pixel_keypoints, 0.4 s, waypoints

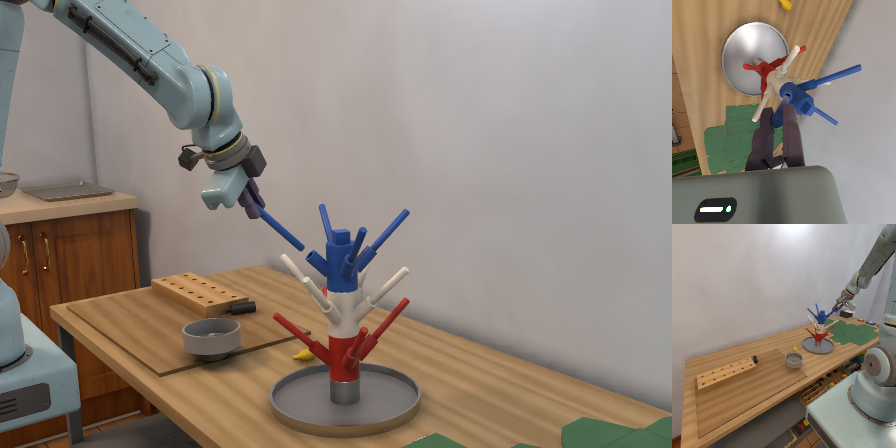R -122 -30 1087, 35 74 57, 27 -66 70, 10. Base. Camera 521, -3 -98 -20

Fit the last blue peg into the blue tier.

R396388509427489511432476505
